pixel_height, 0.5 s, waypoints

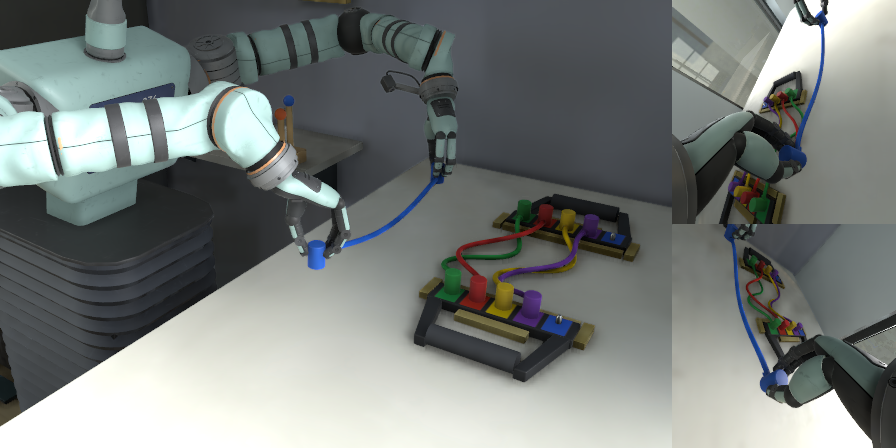R -25 399 770, -1 100 0, 100 1 6, 15, tips 13 24 104, 20 52 105, 6 52 106. L 170 401 1064, -1 100 0, -23 0 97, 15, tips 12 -24 104, 20 -51 105, 5 -52 105. Base. Camera 516, 0 43 90, 100 0 0

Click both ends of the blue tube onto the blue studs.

R393233117500494499485t501519494i499491497m499490496 L490160115500494499485t501480493i498510496m499510495
